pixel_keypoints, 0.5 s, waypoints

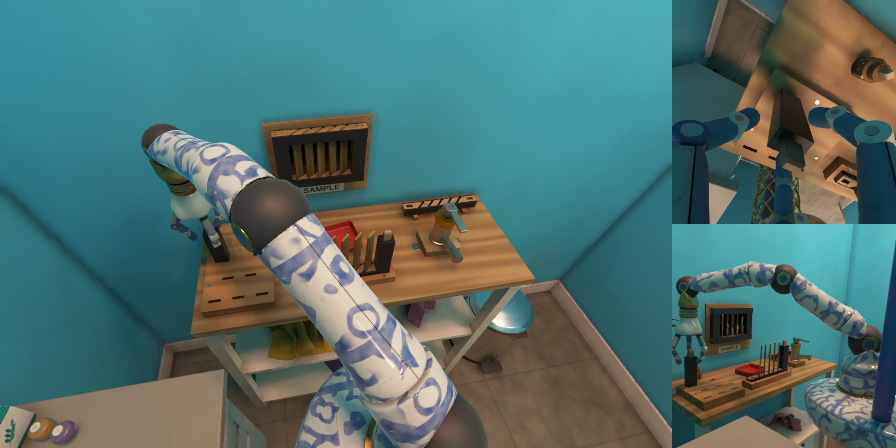R -308 23 755, 0 66 75, 99 -13 11, 53, tips 0 -35 146, 30 17 146, -30 17 146. Base. Camera 708, 0 -67 -74

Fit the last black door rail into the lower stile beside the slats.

R355460502359516502386511501t500506500i495497500m504497500 B500500500
